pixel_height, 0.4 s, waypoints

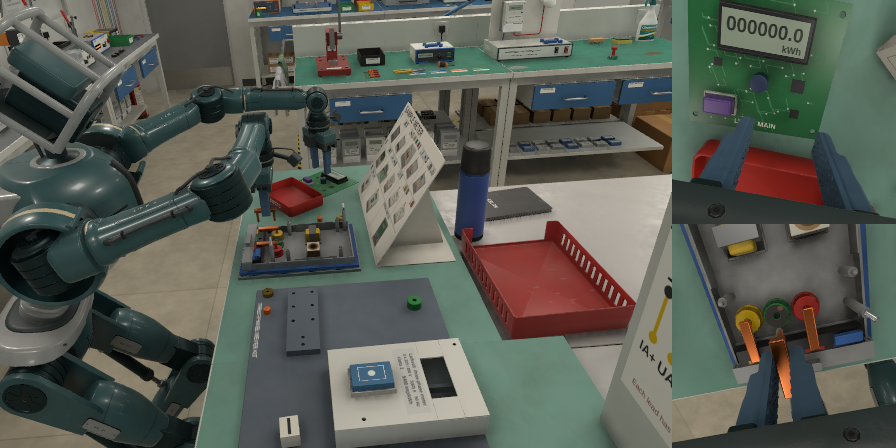R -196 585 1083, 0 100 0, 7 0 -100, 11. L -74 633 1427, 0 100 0, 61 0 -79, 50. Base. Camera 710, -2 51 86, 100 5 0

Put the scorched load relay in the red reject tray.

R284229135500500500489 L317188077499526500500 B500500500
